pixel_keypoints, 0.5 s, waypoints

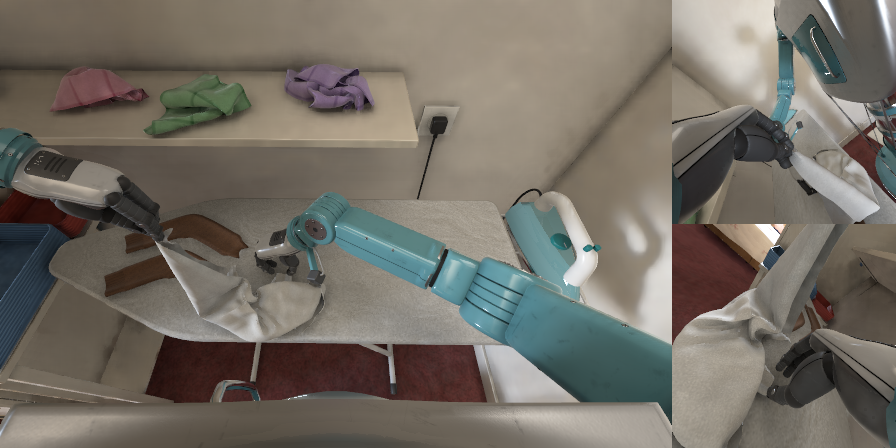R -121 99 653, 0 58 81, -98 -16 12, 26, tips 15 27 125, 21 67 126, 4 68 125. L -254 10 405, 29 56 77, -96 15 25, 0, tips 15 -54 122, 21 -61 125, 5 -39 121. Base. Head 0 54. Camera 1506, 0 -58 -81

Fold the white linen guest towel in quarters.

R433524511454571509431564510t500500500i500499500m500500500 L224417501t504477487i498521491m500502499 B500500500
